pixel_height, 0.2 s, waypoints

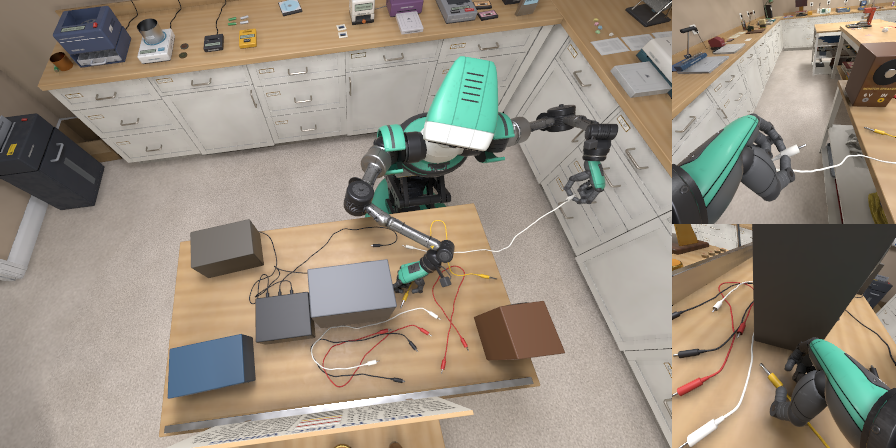R 196 1082 232, 2 91 -41, -100 3 1, 15, tips 18 26 106, 17 68 107, 6 43 74, -10 40 66, -21 39 59. L 750 933 515, -43 86 -26, -53 -1 85, 0, tips 19 -36 106, 18 -58 108, 6 -45 62, -10 -43 56, -22 -42 51. Base. Camera 1110, -5 90 43, 100 5 0

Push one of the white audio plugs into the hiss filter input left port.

R406292028500500500501t500500500i501500500m500501499r500500500l499500500 L569198178500500500501t502479484i505523482m500500500r500500500l500500500 B500500500
